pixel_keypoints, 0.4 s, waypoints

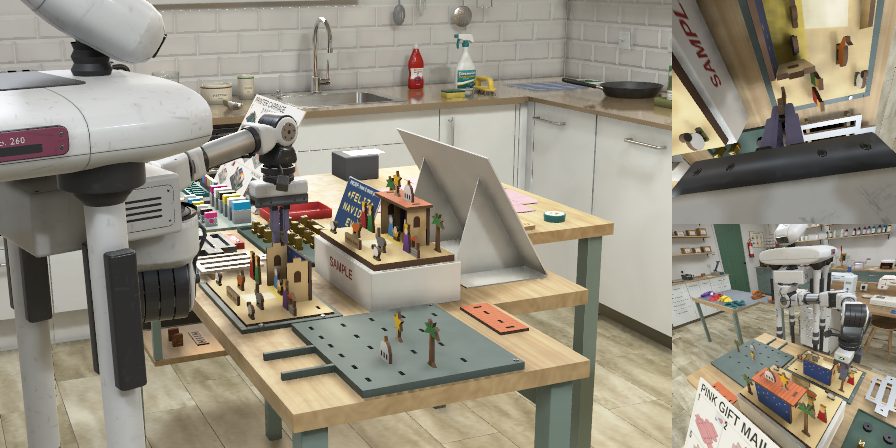R -115 29 2057, 1 97 25, -93 10 -36, 6. Base. Camera 1483, -1 -97 -25

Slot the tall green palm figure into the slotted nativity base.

R442434500452518501435522499 B500500500
